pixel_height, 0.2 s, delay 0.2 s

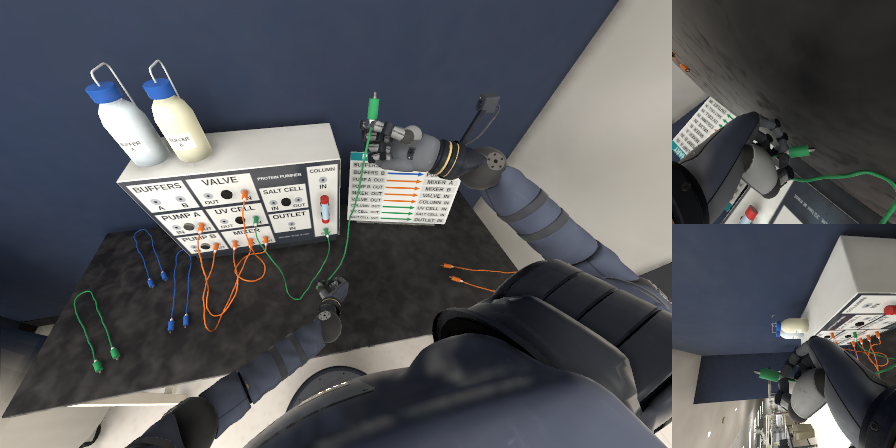R 47 179 344, -80 -50 -33, -55 38 75, 0, tips 17 36 107, 19 52 108, 7 44 65, -10 43 58, -22 41 53. L -38 726 333, -47 27 84, -79 -56 -27, 0, tips 18 -36 106, 22 -52 107, 6 -44 64, -10 -41 57, -21 -41 52. Base. Head -26 52. Camera 763, 0 78 62, 100 0 0

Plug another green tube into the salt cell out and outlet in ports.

R364123584t501505498i501495497m500500499r500500500l500500500 L324277043t501493497i499507496m500498498r499498499l500500500 B500500500
